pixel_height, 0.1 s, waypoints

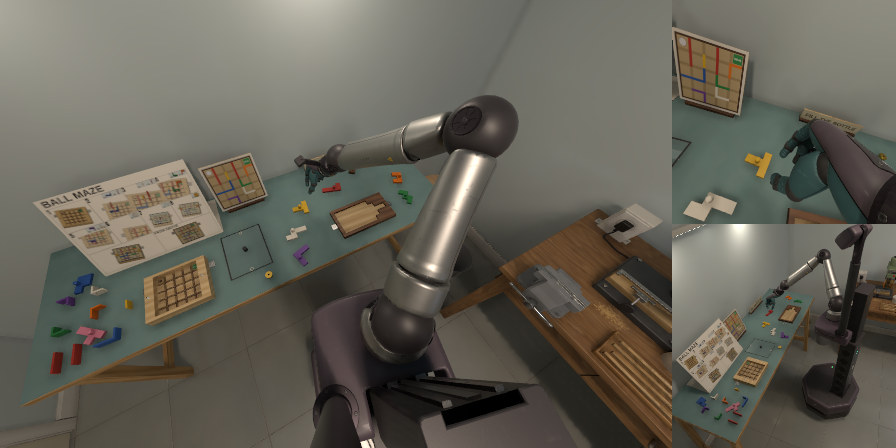R -100 623 566, -30 94 -15, -31 6 95, 14, tips 15 26 124, 15 67 125, 6 43 74, -10 40 66, -21 39 60. Base. Camera 790, 0 84 54, 100 0 0

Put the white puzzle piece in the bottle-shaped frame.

R292215087506427503499t500500500i500500500m500500500r500501500l500500500
